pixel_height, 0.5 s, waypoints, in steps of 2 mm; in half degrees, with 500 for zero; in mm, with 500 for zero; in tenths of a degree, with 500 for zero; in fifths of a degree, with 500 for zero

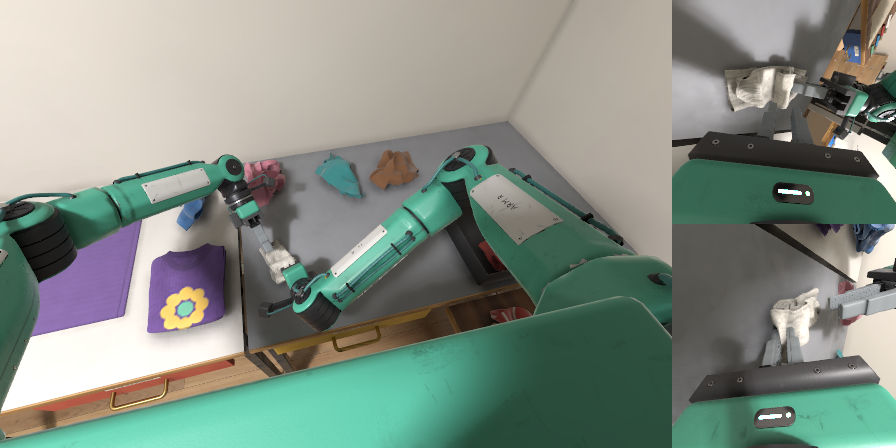R -117 686 333, -39 65 65, -34 -76 56, 9. L -177 637 388, 43 69 -58, 39 -73 -56, 22. Base. Head -12 54. Camera 1506, 0 81 59, 100 0 0

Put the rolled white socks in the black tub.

R290274410500501500498 L255229455530511518503 B500500500
